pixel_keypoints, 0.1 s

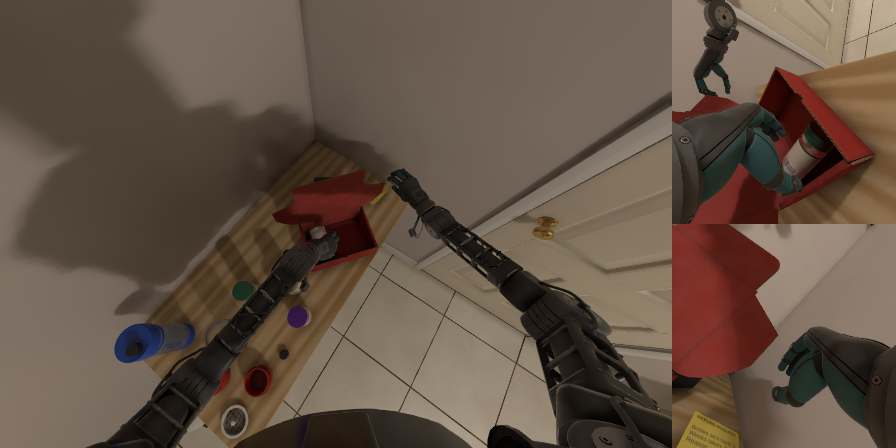R 208 -149 817, -36 -44 82, -42 -71 -56, 26, tips 15 26 124, 21 67 125, 4 68 125, -12 68 122. L -59 74 793, -31 -6 95, -92 28 -28, 70, tips 15 -5 124, 21 -90 125, 4 -89 125, -12 -90 122. Base. Camera 1702, 0 -38 -93

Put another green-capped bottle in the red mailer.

R576454500557447504554428496t500500500i500500500m500500500r500501500 L478535450463540473489519456t500502500i500499500m500498500r500498500 B500500500
